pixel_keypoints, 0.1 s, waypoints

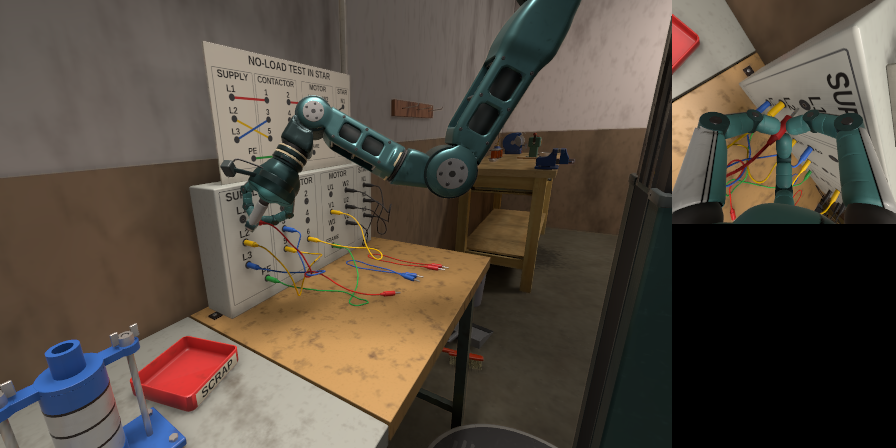R -169 -3 656, -50 66 57, 18 -57 80, 10, tips 0 -14 136, 10 6 136, -12 7 136. Base. Camera 381, -4 -96 -27

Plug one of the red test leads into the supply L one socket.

R441437501415498512418490499t500503498i500499500m504494496 B500500500
